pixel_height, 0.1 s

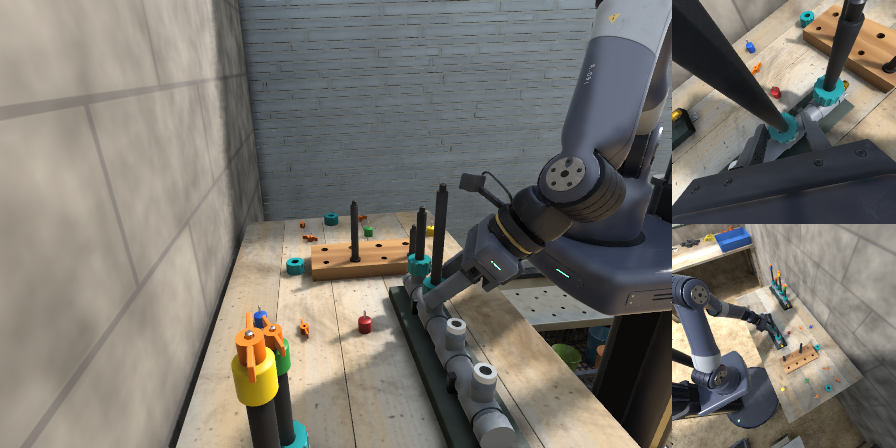R 136 304 467, -62 74 25, 38 0 93, 49. Base. Camera 401, -1 39 92, 100 4 0

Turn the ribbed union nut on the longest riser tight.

R437286096500477500500
